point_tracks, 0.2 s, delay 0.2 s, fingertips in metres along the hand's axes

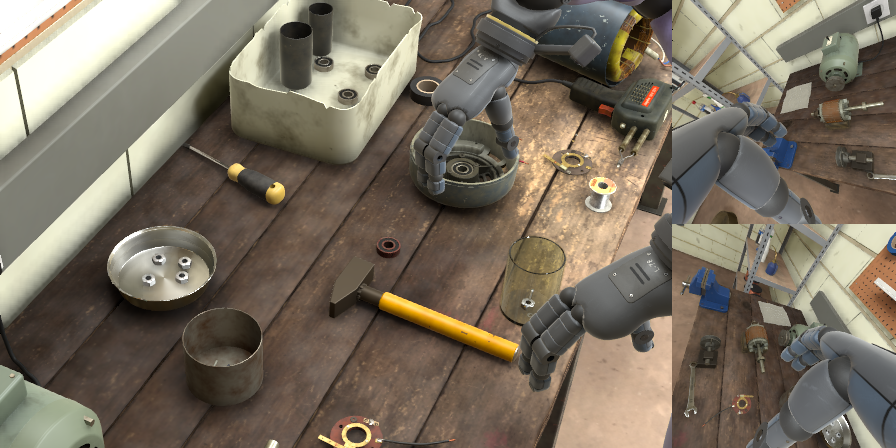R 142 -64 1157, 6 83 55, -86 32 -39, 83, tips 17 -11 104, 26 92 107, 7 92 107. L 212 108 921, -3 74 67, 94 -21 27, 83, tips 17 11 104, 26 -92 107, 7 -92 107. Camera 1110, 3 -74 -67
0: (471.5, 57.2, 1.090)
1: (509.5, 147.4, 1.177)
2: (429.7, 176.8, 1.137)
3 thumb: (0.017, -0.011, 0.104)
4 index: (0.026, 0.092, 0.107)
5 middle: (0.007, 0.092, 0.107)
10: (617.3, 247.8, 0.841)
11: (642.5, 338.4, 0.935)
12: (534.1, 367.5, 0.908)
13 thumb: (0.017, 0.011, 0.104)
14 index: (0.026, -0.092, 0.107)
15 middle: (0.007, -0.092, 0.107)

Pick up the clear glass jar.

0: (458.5, 88.2, 1.107)
1: (506.8, 182.5, 1.178)
2: (434.1, 215.0, 1.127)
10: (617.6, 247.9, 0.841)
11: (642.5, 338.4, 0.935)
12: (534.1, 367.5, 0.907)
